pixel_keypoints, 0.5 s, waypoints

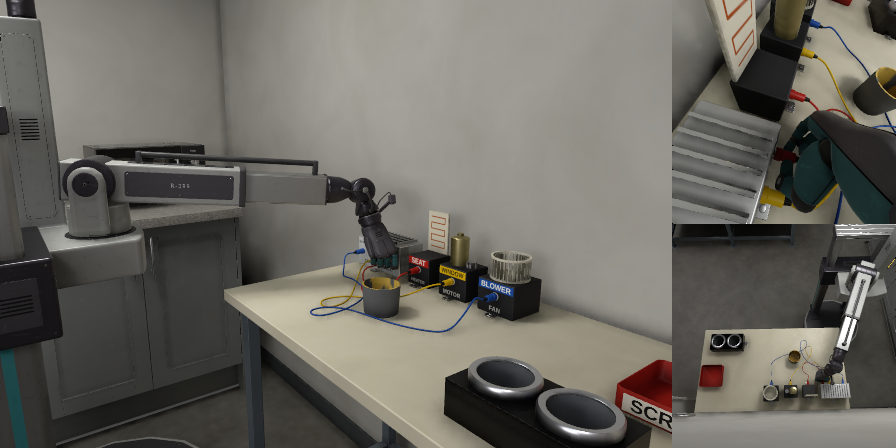R 145 119 1407, 11 75 65, 37 58 -73, 0, tips 13 38 102, 19 60 103, 7 32 70, -8 29 64, -17 31 56. Base. Camera 1297, -1 -98 -21

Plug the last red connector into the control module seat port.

R550515506550556508554565503t506513492i504484490m500500500r499501499l501500501 B500500500
